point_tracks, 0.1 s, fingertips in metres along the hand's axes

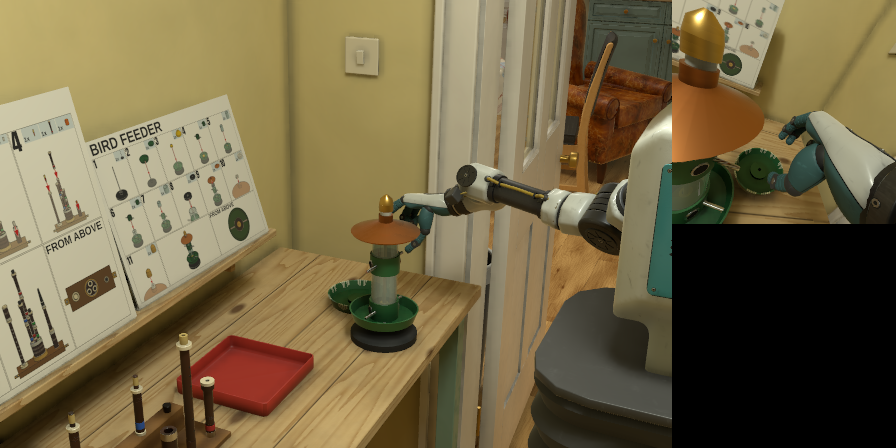R 130 28 1833, -49 80 34, -69 -59 41, 52, tips 15 13 124, 24 80 125, 6 80 125, -10 40 65, -21 39 59. Base. Camera 1623, 0 -93 -36
0: (426.6, 189.6, 1.792)
1: (409.3, 246.7, 1.819)
2: (384.4, 226.0, 1.848)
3 thumb: (0.015, 0.013, 0.124)
4 index: (0.024, 0.080, 0.125)
5 middle: (0.006, 0.080, 0.125)
6 ring: (-0.010, 0.040, 0.065)
7 little: (-0.021, 0.039, 0.059)
base: (0.000, 0.000, 0.000)

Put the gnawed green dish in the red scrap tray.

0: (426.5, 190.2, 1.792)
1: (409.2, 247.3, 1.819)
2: (384.2, 226.5, 1.848)
4 index: (0.024, 0.081, 0.125)
6 ring: (-0.010, 0.040, 0.066)
